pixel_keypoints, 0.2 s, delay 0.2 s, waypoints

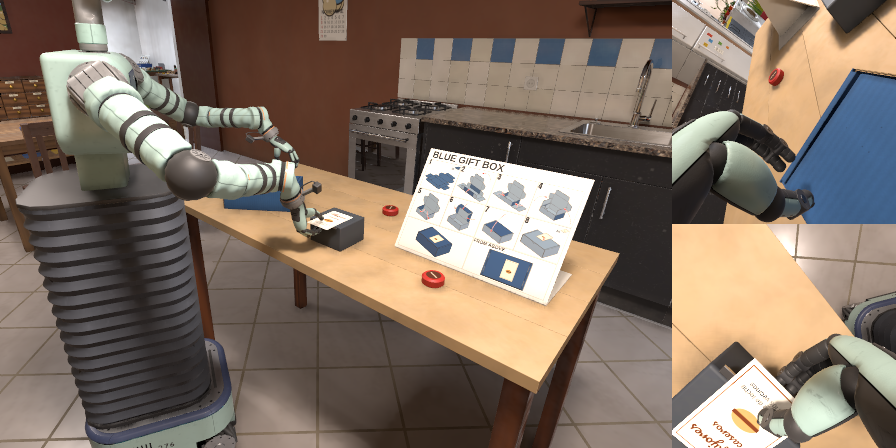R -48 -1 1147, 59 11 80, -29 95 8, 18, tips 13 24 104, 18 54 105, 3 54 105. L -180 -206 1495, 6 87 49, -96 -9 27, 29, tips 13 -18 105, 18 -60 105, 4 -60 105. Base. Camera 545, 1 -91 -41

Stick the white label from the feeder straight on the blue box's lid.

R453490501483492501481505500t500504500i500492500m500492500 L446367500443414501457415499t500500500i500500500m500501500 B500500499
